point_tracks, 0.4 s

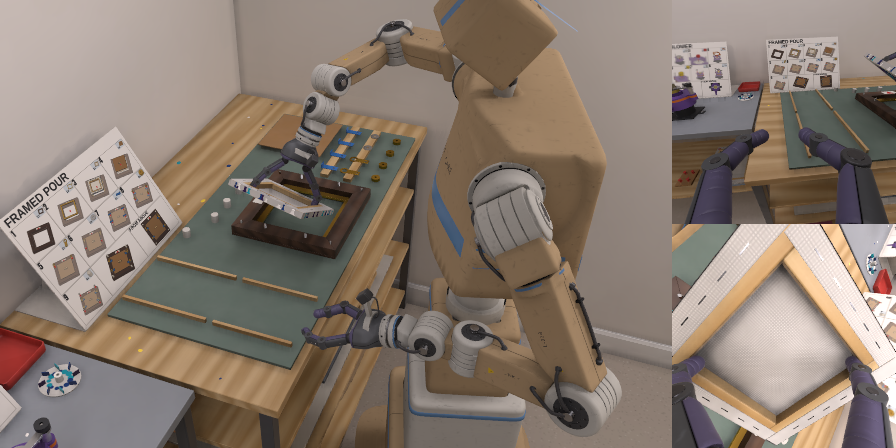R -135 -66 1714, -42 88 22, -84 -29 -47, 126, tips 0 -91 131, 0 80 144. L -41 188 1337, -88 -3 47, 41 -56 72, 34, tips 0 25 146, 0 -25 146. Base. Camera 1937, 1 -79 -61
0: (300.2, 151.6, 1.687)
1: (305.4, 204.8, 1.748)
2: (253.2, 186.5, 1.680)
3: (0.000, -0.091, 0.131)
4: (0.000, 0.080, 0.144)
10: (370.6, 328.1, 1.281)
11: (319.5, 312.7, 1.357)
12: (307.4, 331.3, 1.318)
13: (0.000, 0.025, 0.146)
14: (0.000, -0.025, 0.146)
base: (0.000, 0.000, 0.000)

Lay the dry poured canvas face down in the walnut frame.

0: (296.9, 150.0, 1.718)
1: (317.8, 190.4, 1.809)
2: (264.1, 194.8, 1.750)
3: (0.000, -0.126, 0.095)
4: (0.000, 0.129, 0.090)
10: (371.6, 330.1, 1.280)
11: (320.3, 314.6, 1.356)
12: (308.2, 333.4, 1.317)
